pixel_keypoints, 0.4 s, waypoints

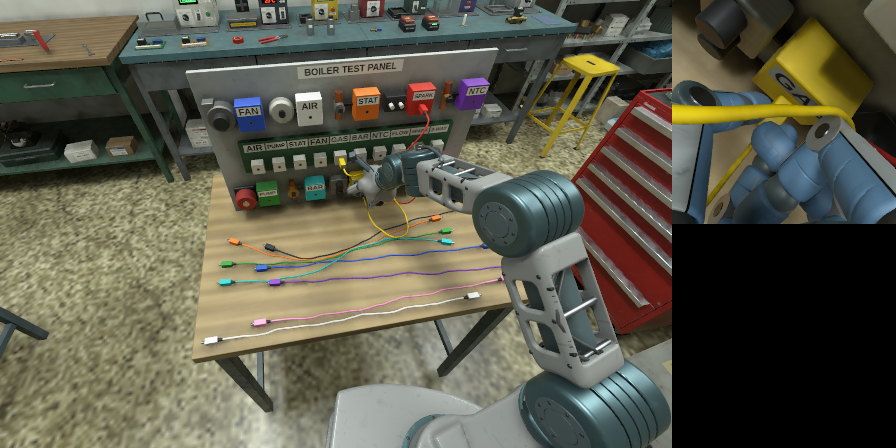R 91 -94 904, -20 9 98, 97 -10 20, 0, tips 0 -26 158, -23 0 98, 0 -15 134, 0 0 150. Base. Head 9 50. Camera 697, 0 -65 -76

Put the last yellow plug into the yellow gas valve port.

R543437497525452497535451499t500487495i500500500m500504506r505500497 B500500500 E500500
